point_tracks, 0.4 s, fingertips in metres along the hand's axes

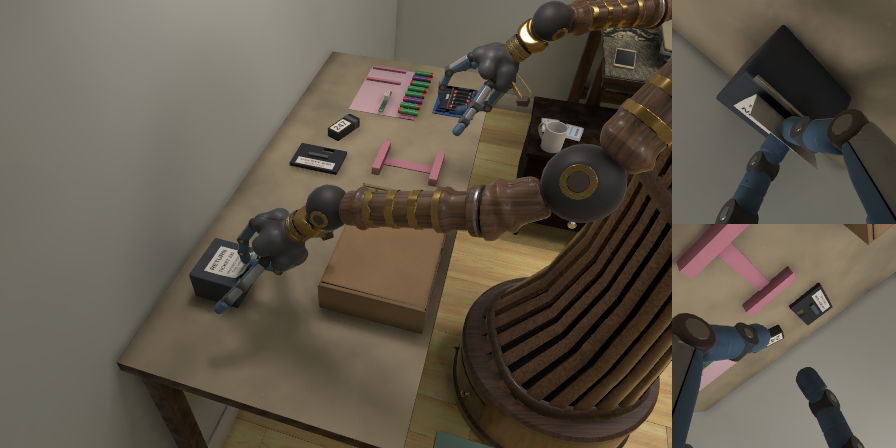R 292 -306 1344, -62 47 62, -76 -54 -35, 40, tips 0 -30 179, 146 0 157, 0 30 179, -146 0 157. L -187 77 1157, -61 38 69, 71 64 28, 0, tips 0 9 177, 136 0 166, 0 -4 176, -137 0 164. Base. Camera 1776, -1 -71 -71
0: (490.9, 68.8, 1.269)
1: (460.4, 107.6, 1.355)
2: (443.8, 92.6, 1.333)
3 thumb: (0.000, -0.030, 0.179)
4 index: (0.146, 0.000, 0.157)
5 middle: (0.000, 0.030, 0.179)
6 ring: (-0.146, 0.000, 0.157)
10: (278.2, 239.0, 1.074)
11: (251.4, 261.8, 1.160)
12: (244.4, 256.0, 1.155)
13 thumb: (0.000, 0.009, 0.177)
14 index: (0.136, 0.000, 0.166)
15 middle: (0.000, -0.004, 0.176)
16 ring: (-0.137, 0.000, 0.164)
base: (0.000, 0.000, 0.000)

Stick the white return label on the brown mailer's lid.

0: (490.9, 68.9, 1.269)
1: (460.4, 107.6, 1.355)
2: (443.8, 92.6, 1.333)
4 index: (0.146, 0.000, 0.158)
10: (274.8, 230.8, 1.060)
11: (247.8, 254.4, 1.146)
12: (240.6, 248.4, 1.140)
13 thumb: (0.000, -0.013, 0.160)
14 index: (0.128, 0.000, 0.171)
15 middle: (0.000, 0.031, 0.146)
16 ring: (-0.125, 0.000, 0.172)
